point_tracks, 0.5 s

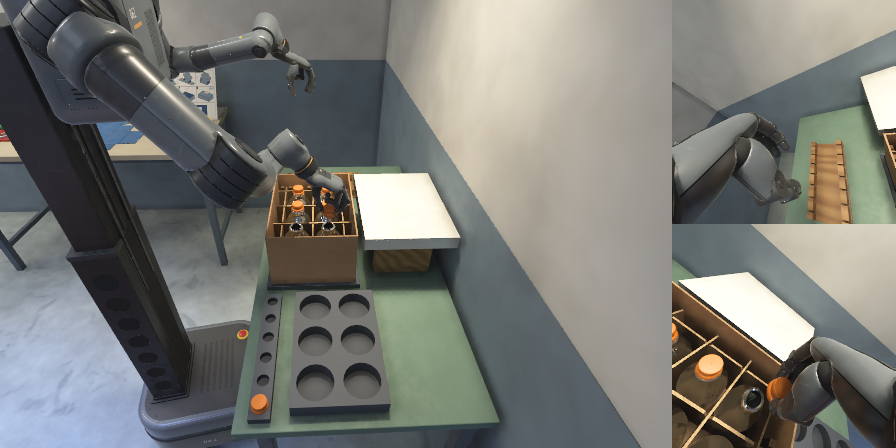R -19 -49 1008, -1 79 61, 100 -2 5, 27, tips 16 24 124, 25 67 125, 6 69 125, -13 42 57. L -121 -465 1224, -1 79 61, -79 37 -48, 44, tips 17 -16 124, 26 -77 124, 6 -77 125, -13 -40 66. Base. Camera 832, 1 -79 -61
0: (328.7, 168.7, 0.934)
1: (320.2, 206.0, 1.007)
2: (336.8, 205.7, 1.009)
3: (0.016, 0.024, 0.124)
4: (0.025, 0.067, 0.125)
5: (0.006, 0.069, 0.125)
6: (-0.013, 0.042, 0.057)
10: (298.0, 51.3, 1.150)
11: (292.1, 90.7, 1.208)
12: (307.7, 87.3, 1.239)
13: (0.017, -0.016, 0.124)
14: (0.026, -0.077, 0.124)
15: (0.006, -0.077, 0.125)
16: (-0.013, -0.040, 0.066)
base: (0.000, 0.000, 0.000)

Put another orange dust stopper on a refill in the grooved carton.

0: (326.4, 174.6, 0.956)
1: (321.9, 210.9, 1.029)
2: (333.2, 210.4, 1.030)
3: (0.019, 0.043, 0.119)
4: (0.024, 0.057, 0.122)
5: (0.006, 0.060, 0.122)
6: (-0.013, 0.041, 0.057)
10: (298.0, 51.3, 1.150)
11: (292.1, 90.7, 1.208)
12: (307.8, 87.2, 1.239)
14: (0.027, -0.077, 0.124)
15: (0.006, -0.078, 0.124)
